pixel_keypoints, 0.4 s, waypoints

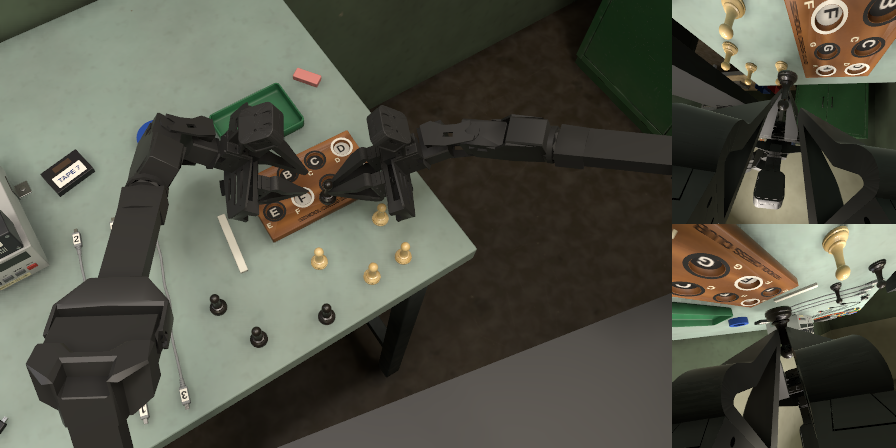R -2 -51 963, -89 30 36, 13 89 -43, 7. L -47 -60 935, 79 21 58, -4 -93 38, 27. Camera 939, 0 -43 -90

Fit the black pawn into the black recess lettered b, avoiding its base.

R575401500496433499498454501 L408413515482417514487461513
